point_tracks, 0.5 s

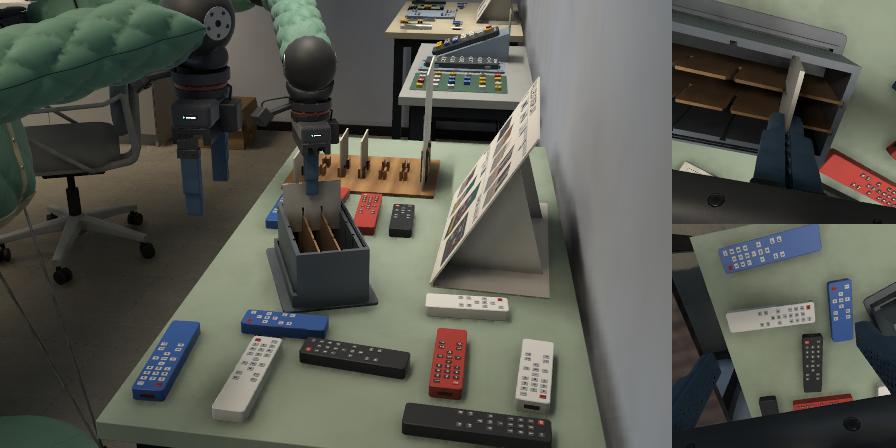R -161 -46 1013, 0 92 39, 12 -39 91, 110. L -42 -63 1357, 0 92 39, -19 -39 90, 2. Base. Camera 617, 0 -92 -39
0: (201.2, 93.0, 0.966)
1: (192.7, 205.8, 0.954)
2: (220.5, 169.5, 1.073)
10: (309.4, 116.7, 1.310)
11: (309.3, 183.5, 1.367)
12: (311.4, 188.0, 1.347)
base: (0.000, 0.000, 0.000)

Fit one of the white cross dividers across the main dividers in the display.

0: (201.3, 93.2, 0.966)
1: (192.9, 205.9, 0.954)
2: (220.6, 169.6, 1.073)
10: (309.6, 138.4, 1.324)
11: (309.6, 203.8, 1.381)
12: (311.6, 208.2, 1.362)
